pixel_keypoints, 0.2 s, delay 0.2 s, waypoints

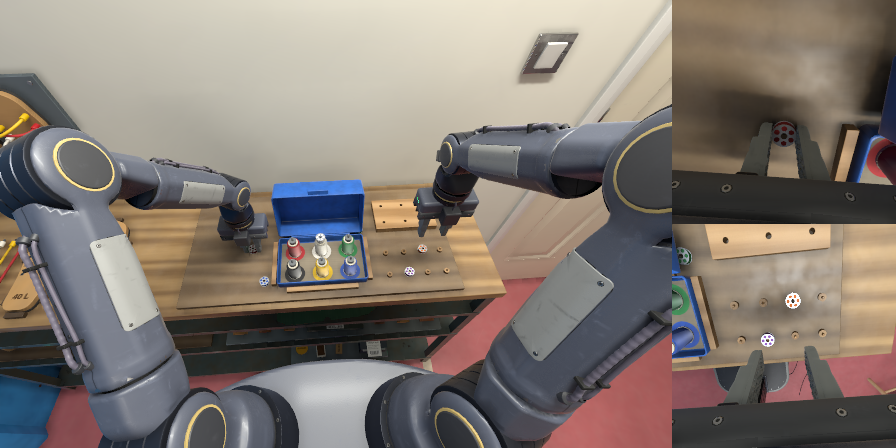R 219 14 675, 0 60 80, 100 -6 4, 40. L -227 64 811, 0 59 80, 100 -5 4, 23. Base. Head -4 53. Camera 716, 0 -59 -80

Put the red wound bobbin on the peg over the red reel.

R612456499582509500608507501 L404474442420518449411518450 B500500500 E501500
